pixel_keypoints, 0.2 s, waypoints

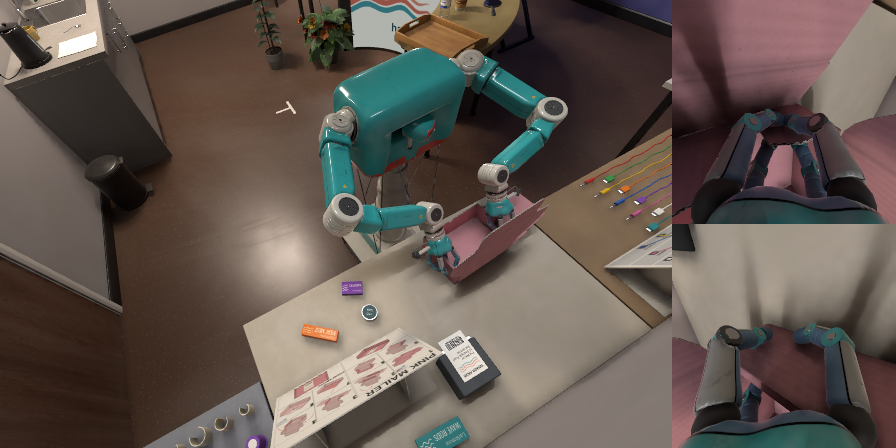R 368 147 1068, 39 85 37, 34 -50 79, 32, tips 0 -25 122, 23 0 121, 0 20 120, -17 0 121. L 578 21 1110, 36 83 42, 87 -14 -47, 1, tips 0 7 122, 9 0 122, 0 -7 122, -9 0 123. Base. Camera 1035, -11 -56 -82

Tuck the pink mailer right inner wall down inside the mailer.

R598522504607575495609556510t500494502i511500503m500514503r481500503 L659464501666508504663508499t500489494i485503491m501513493r514503492 B500500500
